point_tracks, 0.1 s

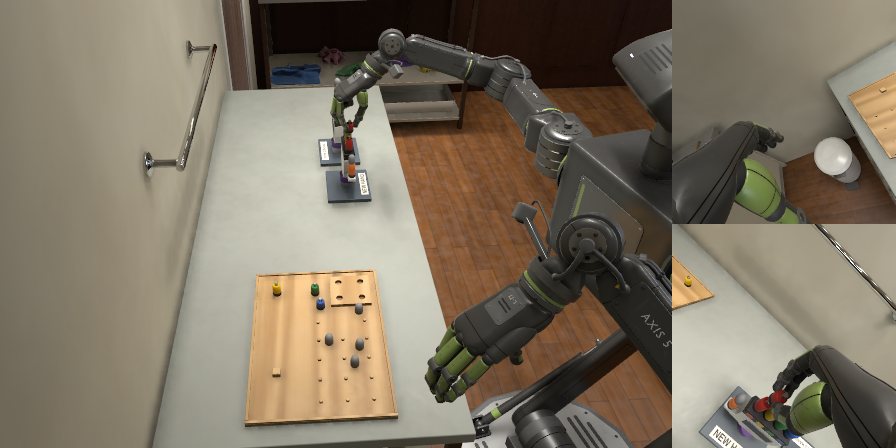R 36 -258 1520, -1 79 61, -98 13 -18, 10, tips 14 34 124, 23 58 125, 6 58 125, -10 43 56, -22 42 51. L 180 185 761, 1 79 61, 96 -18 21, 96, tips 15 12 123, 21 -106 124, 4 -106 125, -13 -107 122, -28 -104 102. Base. Camera 949, -1 -79 -61
0: (350.0, 78.6, 1.447)
1: (354.7, 122.0, 1.522)
2: (343.4, 123.1, 1.517)
3: (0.014, 0.034, 0.124)
4: (0.023, 0.058, 0.125)
5: (0.006, 0.058, 0.125)
6: (-0.010, 0.043, 0.056)
7: (-0.022, 0.042, 0.051)
10: (487.9, 300.0, 0.688)
11: (514.8, 356.3, 0.774)
12: (432.8, 377.1, 0.749)
13: (0.015, 0.012, 0.123)
14: (0.021, -0.106, 0.124)
15: (0.004, -0.106, 0.125)
16: (-0.013, -0.107, 0.122)
17: (-0.028, -0.104, 0.102)
base: (0.000, 0.000, 0.000)

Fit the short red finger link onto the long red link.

0: (349.8, 79.2, 1.448)
1: (352.6, 122.7, 1.523)
2: (345.1, 123.4, 1.519)
3: (0.016, 0.052, 0.117)
4: (0.022, 0.048, 0.122)
5: (0.006, 0.050, 0.120)
6: (-0.010, 0.042, 0.056)
7: (-0.021, 0.041, 0.051)
